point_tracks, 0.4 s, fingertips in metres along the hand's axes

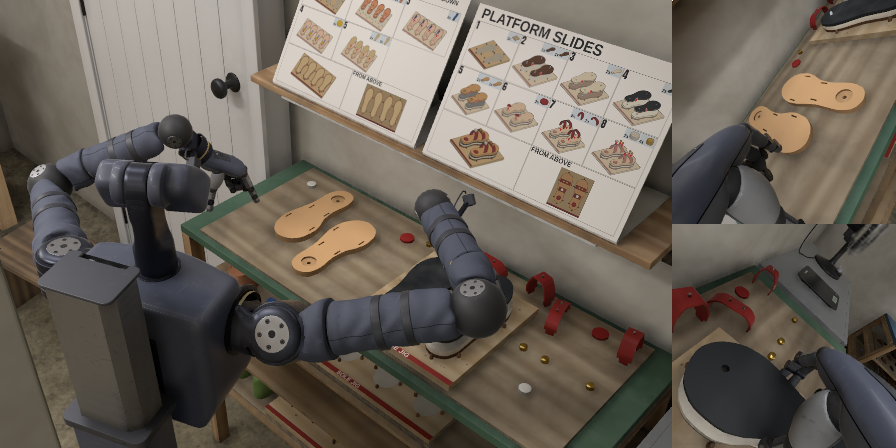R 279 159 1653, 1 81 59, 77 37 -53, 69, tips 15 6 124, 23 93 126, 6 87 125, -10 43 56, -22 42 51. L -234 -50 1881, 1 81 59, -96 19 -23, 63, tips 15 6 124, 15 -100 125, 6 -43 74, -10 -41 66, -22 -39 60. Base. Camera 1991, -1 -81 -59
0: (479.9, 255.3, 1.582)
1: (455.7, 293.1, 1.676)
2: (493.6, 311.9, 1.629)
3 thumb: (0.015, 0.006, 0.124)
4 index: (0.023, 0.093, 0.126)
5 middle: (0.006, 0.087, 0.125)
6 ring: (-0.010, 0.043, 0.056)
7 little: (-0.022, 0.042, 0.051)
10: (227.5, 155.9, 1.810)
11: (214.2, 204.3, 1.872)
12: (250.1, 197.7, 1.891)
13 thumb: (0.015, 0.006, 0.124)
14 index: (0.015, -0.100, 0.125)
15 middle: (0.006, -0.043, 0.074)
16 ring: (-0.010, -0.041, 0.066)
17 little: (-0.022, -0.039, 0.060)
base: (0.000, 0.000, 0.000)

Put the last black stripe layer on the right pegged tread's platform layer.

0: (479.8, 257.5, 1.587)
1: (458.4, 296.9, 1.676)
2: (489.6, 312.9, 1.637)
3 thumb: (0.015, 0.015, 0.124)
4 index: (0.023, 0.089, 0.126)
5 middle: (0.006, 0.081, 0.124)
7 little: (-0.021, 0.042, 0.051)
10: (227.4, 156.0, 1.810)
11: (214.1, 204.3, 1.872)
12: (250.1, 197.7, 1.891)
13 thumb: (0.015, 0.007, 0.124)
14 index: (0.015, -0.100, 0.126)
15 middle: (0.006, -0.044, 0.074)
17 little: (-0.021, -0.039, 0.060)
